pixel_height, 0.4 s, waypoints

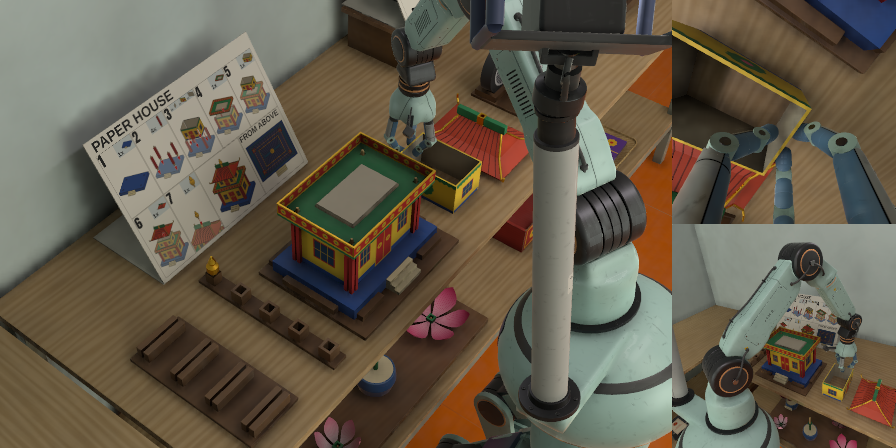R 149 1326 1477, 0 100 0, -79 0 62, 18, tips 0 -16 147, 14 9 147, -17 9 147. Base. Camera 1394, 0 72 69, 100 0 0

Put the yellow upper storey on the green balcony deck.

R409146066500500500482t500510500i491494499m508496500 B500500500
